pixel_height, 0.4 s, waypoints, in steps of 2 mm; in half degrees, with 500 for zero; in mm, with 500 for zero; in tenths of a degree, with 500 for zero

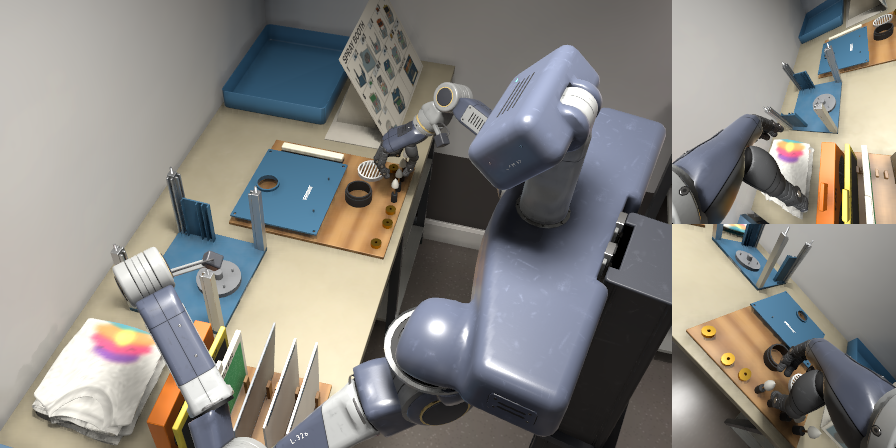R 144 1150 1284, 0 100 0, -100 0 3, 30, tips 15 25 124, 24 69 125, 7 69 125, -9 40 66, -22 39 60. L -295 973 747, 0 100 0, 37 0 -93, 96, tips 15 12 123, 21 -106 124, 4 -106 125, -13 -107 122, -28 -104 102. Base. Camera 2055, 0 72 69, 100 0 0

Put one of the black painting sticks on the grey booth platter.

R394182435500500500501t500500500i500500500m500500500r500500500l500500500 L163304541 B500500500
